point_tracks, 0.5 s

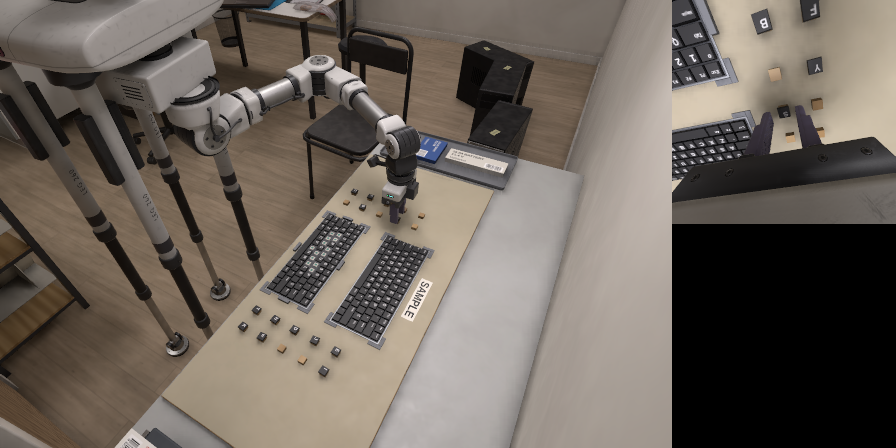R 163 -27 1097, 5 71 71, 49 -63 60, 32. Base. Camera 807, -5 -70 -71
0: (399.0, 177.5, 1.013)
1: (392.3, 219.0, 1.082)
2: (400.2, 206.9, 1.113)
base: (0.000, 0.000, 0.000)

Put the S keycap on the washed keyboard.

0: (398.8, 180.3, 1.019)
1: (393.5, 219.4, 1.093)
2: (398.8, 211.3, 1.114)
